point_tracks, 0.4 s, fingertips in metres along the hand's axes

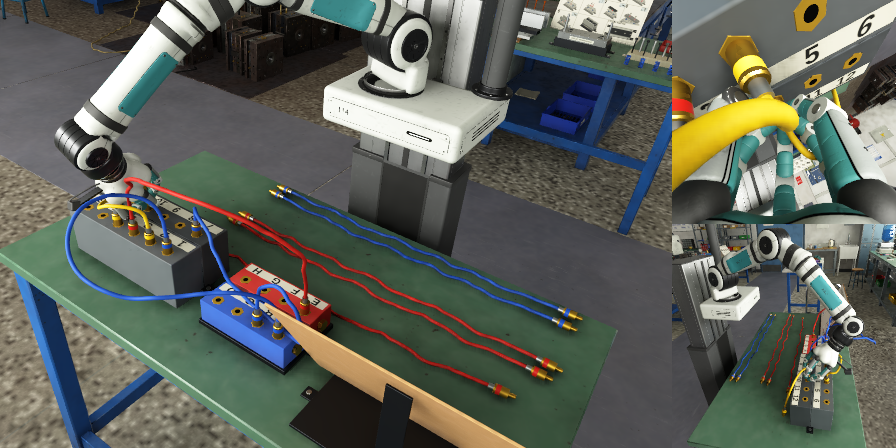R -395 -54 1193, 10 31 94, 32 -91 27, 10, tips 0 -16 142, 13 -5 147, 7 9 147, -6 10 145, -14 -4 147. Base. Camera 798, 6 -82 -57
0: (118.4, 174.2, 1.079)
1: (141.7, 203.5, 1.189)
2: (147.5, 190.7, 1.197)
3 thumb: (0.000, -0.016, 0.142)
4 index: (0.013, -0.005, 0.147)
5 middle: (0.007, 0.009, 0.147)
6 ring: (-0.006, 0.010, 0.145)
7 little: (-0.014, -0.004, 0.147)
base: (0.000, 0.000, 0.000)

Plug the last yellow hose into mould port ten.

0: (118.4, 173.6, 1.079)
1: (140.5, 205.8, 1.187)
2: (148.7, 187.6, 1.198)
3 thumb: (0.000, 0.003, 0.130)
4 index: (-0.026, 0.008, 0.111)
5 middle: (-0.017, -0.024, 0.110)
6 ring: (0.015, -0.021, 0.113)
7 little: (0.027, 0.009, 0.111)
